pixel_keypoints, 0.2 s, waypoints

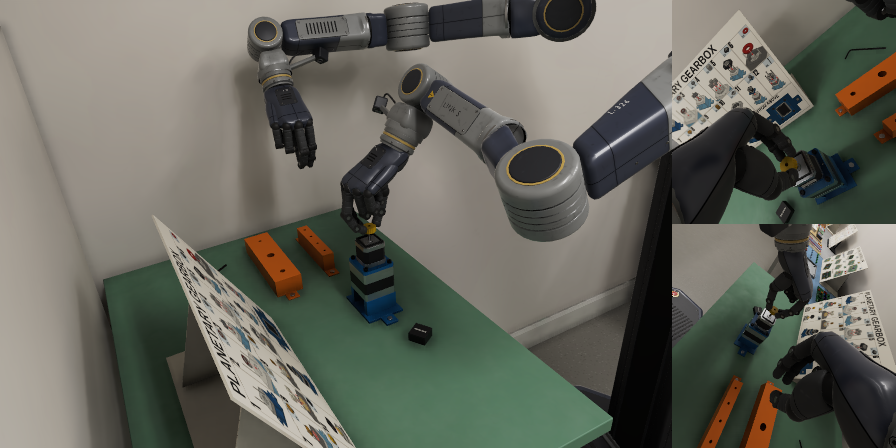R -64 -126 1031, 9 88 47, 36 41 -84, 14, tips 15 32 124, 23 61 126, 6 61 125, -10 40 66, -22 39 60. L 53 -3 915, 9 88 47, 89 -28 35, 13, tips 14 -30 124, 23 -57 125, 6 -60 125, -10 -43 56, -22 -42 51. Base. Camera 607, -9 -88 -47

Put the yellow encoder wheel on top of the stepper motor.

R458309500462396502469406498t500500500r500500500l500500500 L525398500535494497524499502t499491497i500502499m500506497r500500500l500500500 B500500500
